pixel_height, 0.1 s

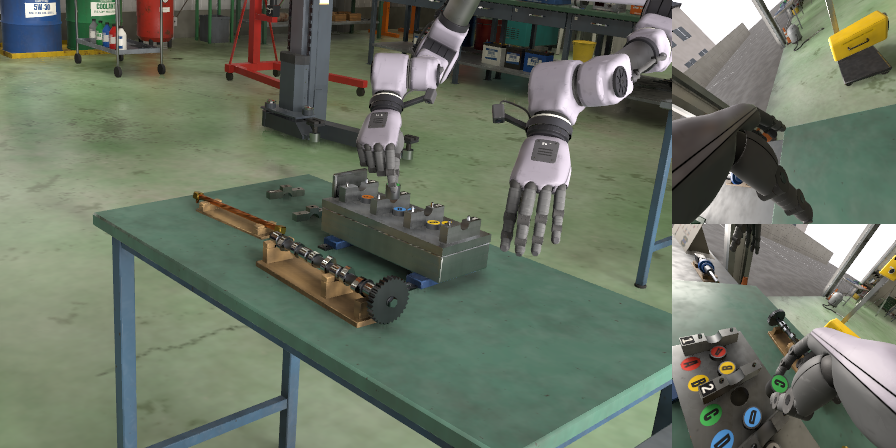R 134 454 1545, 16 98 -6, -32 0 -95, 12, tips 14 27 124, 22 63 125, 5 44 63, -12 43 56, -28 39 52. L 289 400 1156, 0 100 0, 34 0 94, 96, tips 15 12 123, 26 -105 124, 5 -106 125, -16 -106 122, -40 -102 103. Base. Camera 609, 2 33 94, 100 -6 0

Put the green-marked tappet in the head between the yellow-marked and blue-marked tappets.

R407189144501526500488t504517495i499485494m500500500r500500500l500499501 L518231209500500500500 B500500500
